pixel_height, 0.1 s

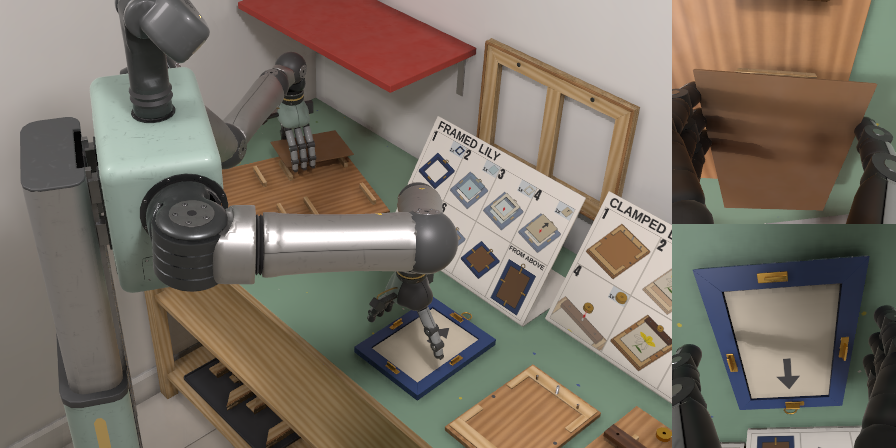R 134 1361 1434, 0 100 -1, -67 0 74, 126, tips 0 -82 141, 23 80 144, 0 80 143, -23 79 144. L -115 1383 2123, 0 100 -1, -37 1 93, 125, tips 0 71 145, 23 -71 145, 0 -71 145, -23 -71 145. Base. Camera 1443, 0 61 80, 100 1 0

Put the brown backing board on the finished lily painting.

R408328090t500500500i500500500m500500500 L292149061500500500485t500473505i500514504m500515504r500516504 B500500500
